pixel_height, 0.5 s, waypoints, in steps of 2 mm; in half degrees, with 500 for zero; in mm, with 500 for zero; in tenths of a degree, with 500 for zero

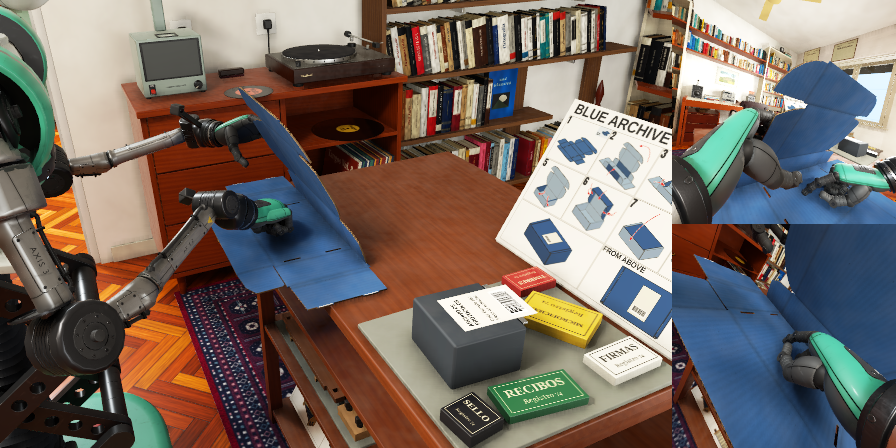R -140 579 1053, 17 95 27, 53 -32 79, 0, tips 33 78 94, 29 110 122, 5 40 64, -10 38 59, -22 37 54. L -175 434 1202, 50 36 -79, -78 58 -23, 70, tips 15 -5 124, 21 -89 125, 4 -90 125, -12 -90 121, -27 -90 109. Base. Camera 1298, -1 46 89, 100 2 0

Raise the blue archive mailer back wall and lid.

R272244356496500502500t500500500i498486503m500500500r500500500l500500500 L252153427509505494499t500500500i500502500m500500500r500500500l499498500 B500500500
